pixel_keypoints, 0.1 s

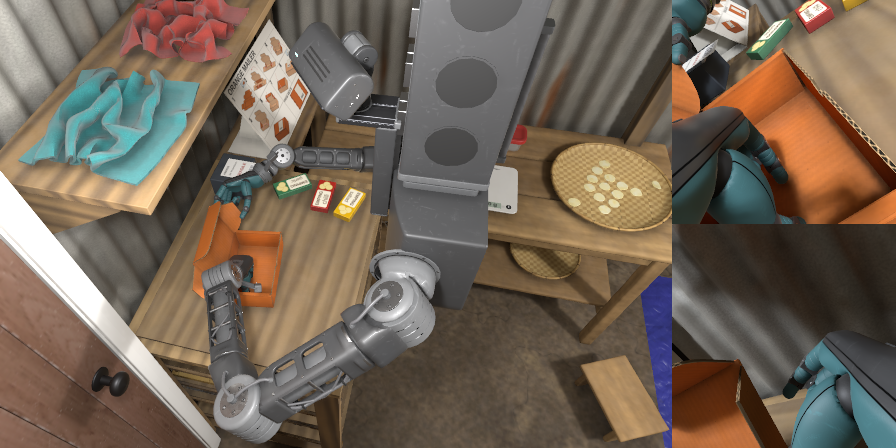R -299 -32 1372, -19 94 -27, -98 -16 13, 40, tips 16 8 124, 15 83 125, 6 43 74, -10 40 66. L -244 164 1368, 1 60 80, -7 80 -60, 20, tips 15 -23 124, 15 -72 125, 7 -43 74, -10 -40 66. Base. Camera 1216, -2 -60 -80

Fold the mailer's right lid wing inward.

R402414510402474511384471509t499506500i500501500m500500500r500500499 L407556507412601505416579508t497499500i500499501m500500500r500500500
